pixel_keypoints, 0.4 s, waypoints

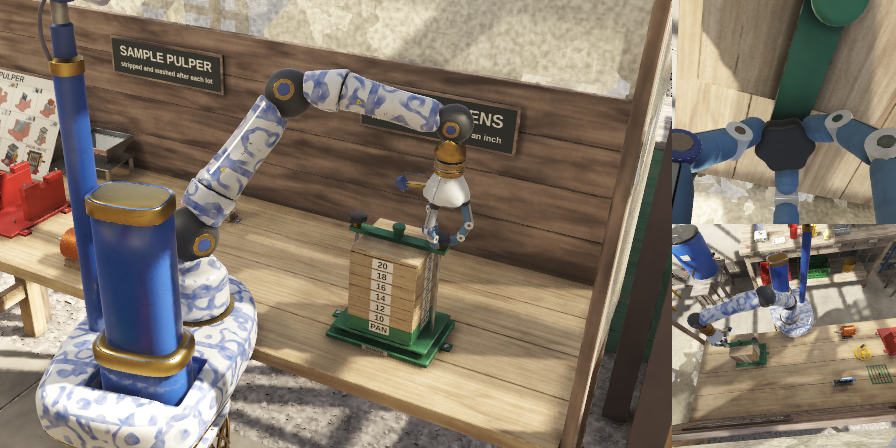R 215 29 1641, -3 87 49, 65 -35 67, 29, tips 0 -22 146, 21 10 145, -17 12 145. Base. Camera 1859, 3 -88 -47

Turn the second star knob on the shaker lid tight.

R608441501595519511611520490t500526486i471487483m526478480 B500500500
